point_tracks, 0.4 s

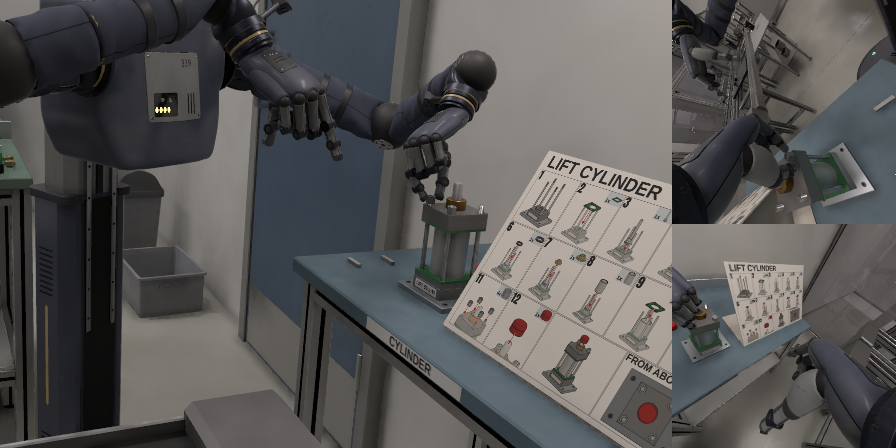R -47 -107 1040, 7 89 46, 81 22 -55, 72, tips 15 -12 123, 15 106 124, 6 44 74, -10 40 66, -21 39 60. L 153 -51 1227, 10 99 -3, 85 -7 53, 8, tips 16 -31 124, 15 -63 125, 7 -45 62, -10 -43 56, -22 -42 50. Base. Camera 427, 9 -96 -26
0: (292.7, 57.5, 0.985)
1: (275.0, 139.0, 1.065)
2: (327.8, 150.3, 1.015)
3: (0.015, -0.012, 0.123)
4: (0.015, 0.106, 0.124)
5: (0.006, 0.044, 0.074)
6: (-0.010, 0.040, 0.066)
7: (-0.021, 0.039, 0.060)
10: (422.9, 117.2, 1.230)
11: (437.2, 191.0, 1.234)
12: (423.6, 191.8, 1.219)
13: (0.016, -0.031, 0.124)
14: (0.015, -0.063, 0.125)
15: (0.007, -0.045, 0.062)
16: (-0.010, -0.043, 0.056)
17: (-0.022, -0.042, 0.050)
base: (0.000, 0.000, 0.000)

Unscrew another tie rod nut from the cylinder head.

0: (292.7, 57.5, 0.985)
1: (275.0, 139.1, 1.065)
2: (327.7, 150.3, 1.014)
5: (0.006, 0.043, 0.075)
6: (-0.010, 0.041, 0.066)
7: (-0.021, 0.039, 0.061)
10: (430.4, 118.7, 1.235)
11: (437.9, 193.0, 1.229)
12: (422.0, 192.3, 1.222)
14: (0.015, -0.064, 0.125)
15: (0.007, -0.042, 0.067)
16: (-0.010, -0.041, 0.062)
17: (-0.022, -0.041, 0.053)
